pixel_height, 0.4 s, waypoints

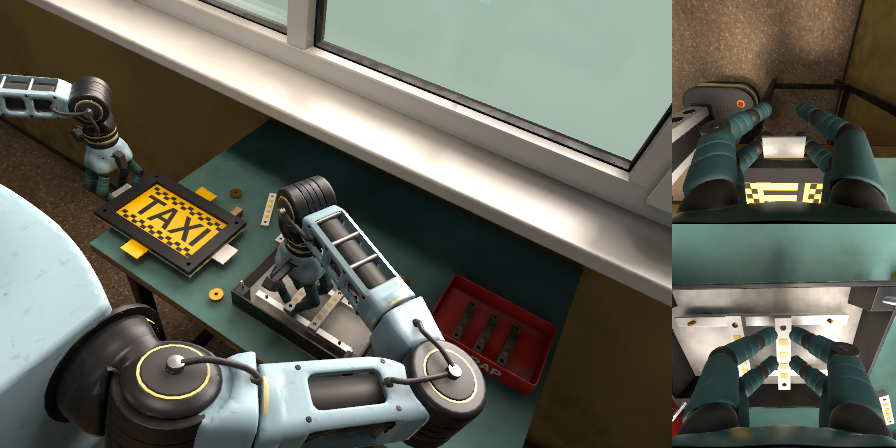R 4 689 489, 0 100 -1, -84 0 55, 10, tips 19 -13 130, 19 12 130, -19 13 130, -19 -13 130. L -392 717 746, 0 100 0, 54 0 84, 25, tips 19 20 131, 19 -20 131, -19 -21 131, -19 21 131. Base. Camera 731, 7 72 69, 100 -10 0

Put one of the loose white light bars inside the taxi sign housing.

R298297033500500500490t500516493i500475486m500474486r500527486 L118191014500500500501t500500500i500500500m500505498r500496499 B500500500
